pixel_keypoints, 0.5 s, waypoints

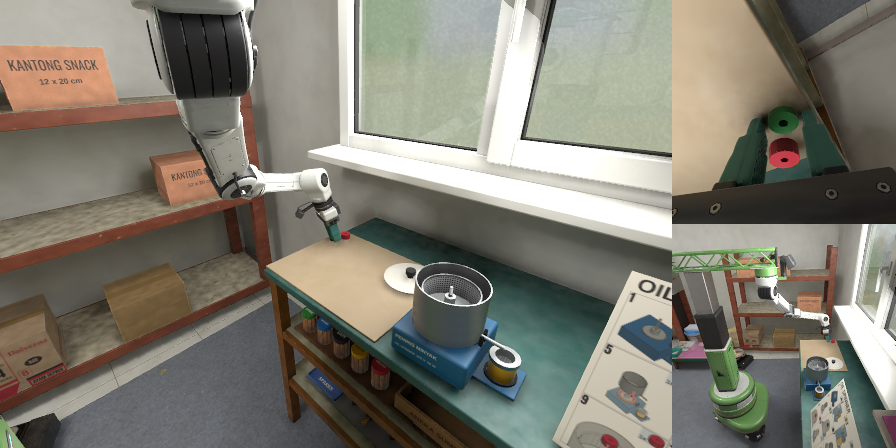R -6 40 1158, 28 81 52, -41 -39 83, 37. Base. Camera 562, -2 -90 -43

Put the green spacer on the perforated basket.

R488474500500518505495511494
